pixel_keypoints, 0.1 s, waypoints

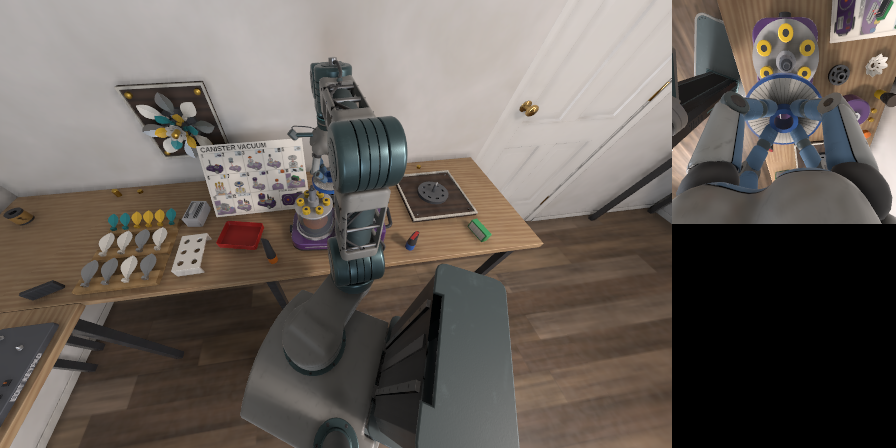R -18 -155 700, 0 61 79, 69 -57 44, 31, tips 0 -25 156, 25 0 157, 0 24 157, -25 0 157. Base. Head -69 52. Camera 777, 0 -62 -79

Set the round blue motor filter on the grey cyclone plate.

R481372501479428505488420496t500511495i481500491m500482492r517500491 B501500500
